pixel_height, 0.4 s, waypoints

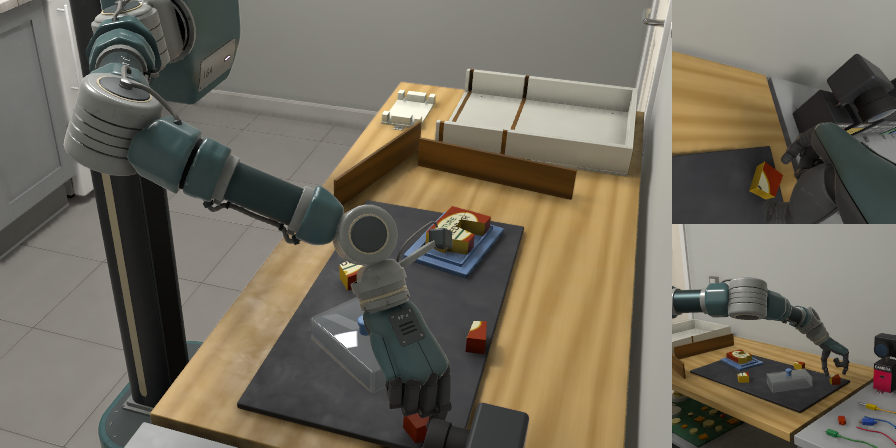R 97 703 722, 0 100 0, 50 0 -86, 30, tips 15 16 124, 15 77 125, 6 43 74, -10 40 66, -21 39 59. Base. Camera 758, 0 52 85, 100 0 0

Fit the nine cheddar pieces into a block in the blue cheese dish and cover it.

R415420032500500500490t500506500i500494500m500500499r500500500l500500498 B500499500
